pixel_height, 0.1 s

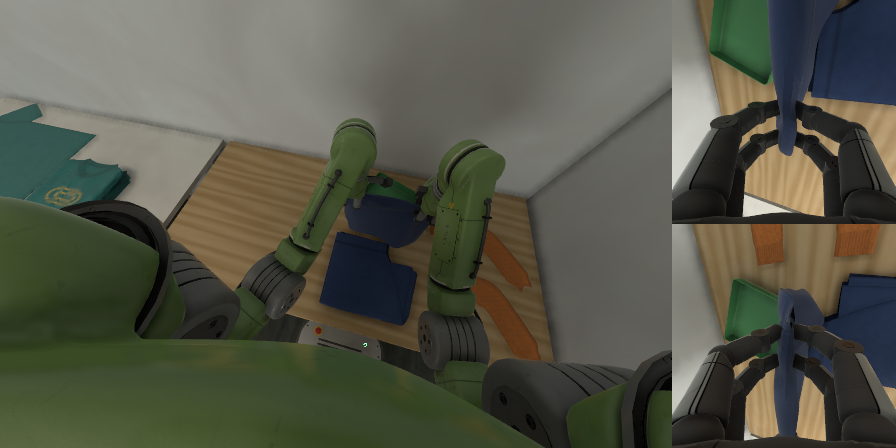R 244 526 333, 8 96 28, -24 29 -92, 4, tips 18 -8 145, 18 12 145, -18 12 146, -18 -11 146. L 51 526 385, 8 96 28, -24 29 -93, 3, tips 18 12 144, 18 -7 145, -18 -9 144, -18 11 144. Base. Camera 793, 0 88 48, 100 0 0

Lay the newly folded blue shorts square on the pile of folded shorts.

R421215246500500500496t500523486i500466479m500464477r500536477 L352200246500500500497t500480490i500533479m500534478r500466479 B500500500
